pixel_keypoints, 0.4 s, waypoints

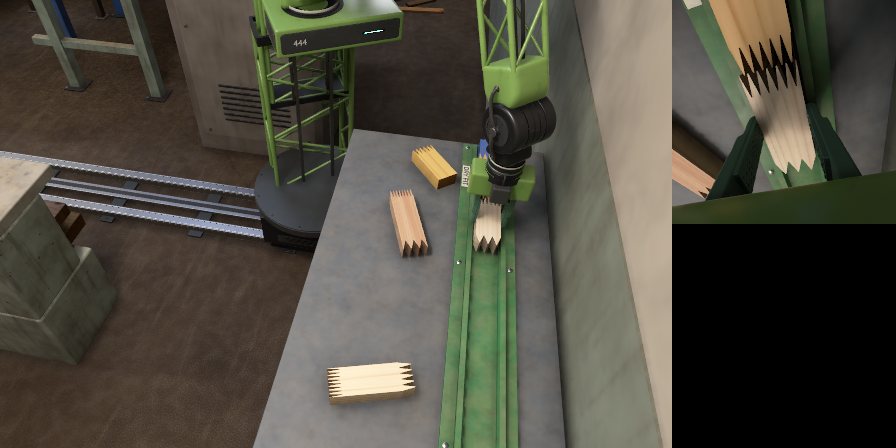R 306 -7 1027, 1 67 74, 98 15 -15, 47. Base. Camera 793, -1 -67 -74

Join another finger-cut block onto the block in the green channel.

R663420514637482511662488514 B500500500
